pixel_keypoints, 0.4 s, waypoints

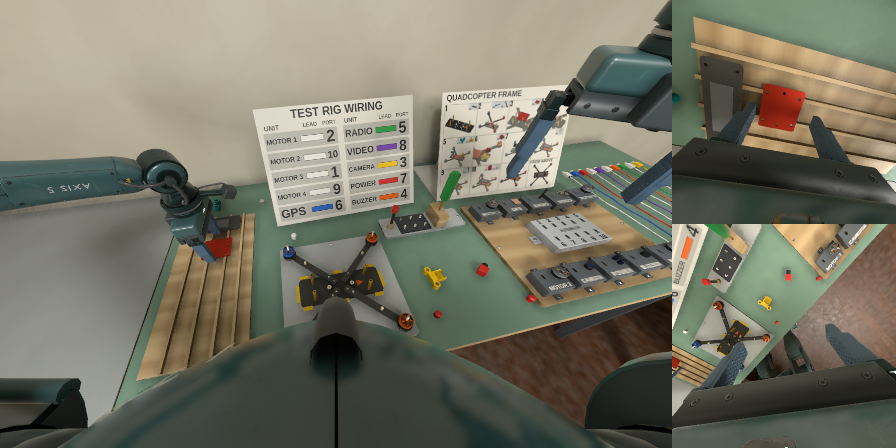R 285 -55 270, 1 67 74, 90 31 -29, 110. L -299 47 543, 0 66 75, 21 73 -65, 76. Base. Head 0 48. Camera 478, 0 -67 -74

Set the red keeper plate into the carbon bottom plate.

R847248501673411500804452501 L357481538377555533383509530 B500500500 E500499
